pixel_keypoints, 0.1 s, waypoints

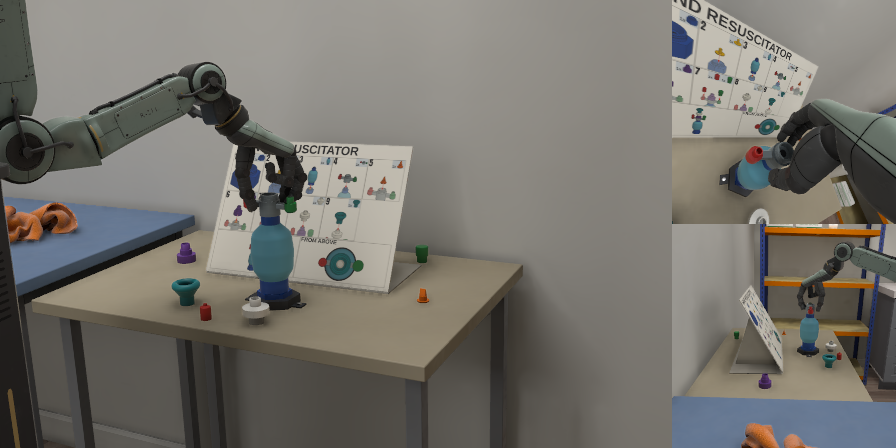R -127 -46 1623, 4 97 26, 88 -16 45, 50, tips 18 22 149, 31 90 150, 8 93 150, -13 50 72. Base. Camera 1328, -4 -97 -25

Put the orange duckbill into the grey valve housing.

R428368500416465501448458499t501500500i500500500m500499501r500499506 B500500500
